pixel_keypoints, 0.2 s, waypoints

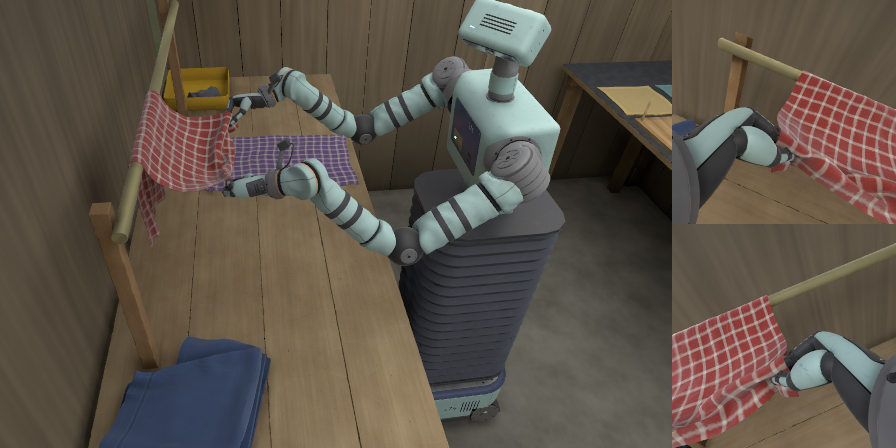R -284 -271 1394, -39 84 -37, -91 -29 30, 0, tips 11 35 105, 18 40 105, 3 39 105. L -244 -94 1196, -61 -16 78, 75 -42 50, 0, tips 9 -35 104, 18 -37 104, 3 -41 106. Base. Camera 1893, 4 -75 -66

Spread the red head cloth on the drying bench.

R430299507418353509409351512t507537476i496476485m502486491 L442449510422438514412446513t509462476i496522486m502514492 B500501500
